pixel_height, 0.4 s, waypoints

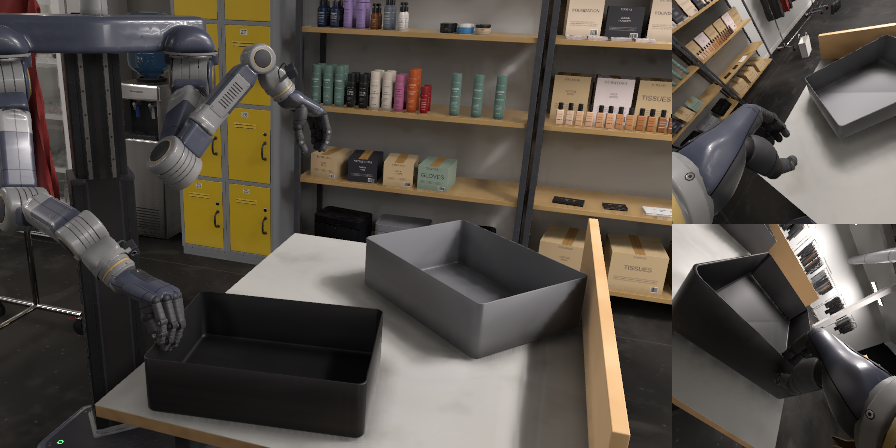R -275 576 1010, 20 93 -30, 95 -26 -16, 3, tips 15 36 125, 21 56 125, 4 53 126, -13 54 123, -27 59 109. L -44 342 1532, 11 98 -18, -85 0 -53, 31, tips 15 -24 125, 21 -70 125, 4 -70 125, -12 -70 122, -28 -73 109. Camera 654, 1 33 94, 100 -3 0

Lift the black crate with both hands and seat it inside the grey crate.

R166341077501501499497t503526489i499486495m501492496r501498498l500499500 L312146312500500500501t500500500i500500500m500500500r500500500l500500500
